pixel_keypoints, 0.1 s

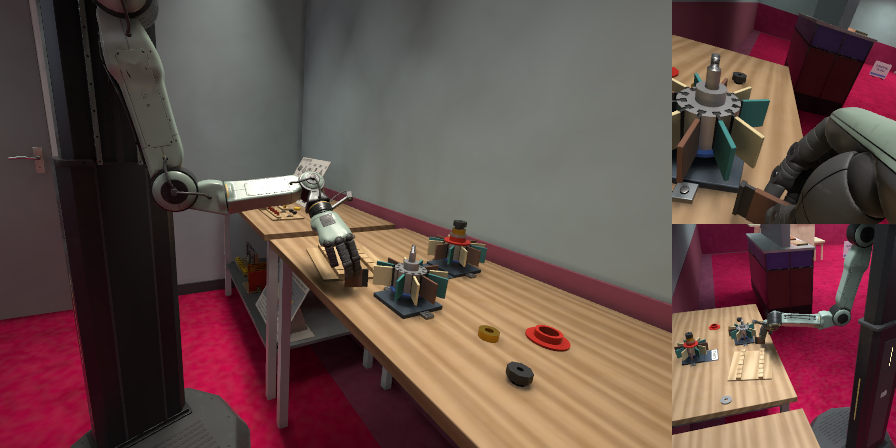R 39 119 827, 30 94 16, 18 11 -98, 0, tips 20 46 148, 31 66 150, 8 65 150, -14 51 68. Base. Camera 372, 6 -97 -24

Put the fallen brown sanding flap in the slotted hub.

R501481487514547483516548492t501514495i498493497m499492496r500501498 B500500500
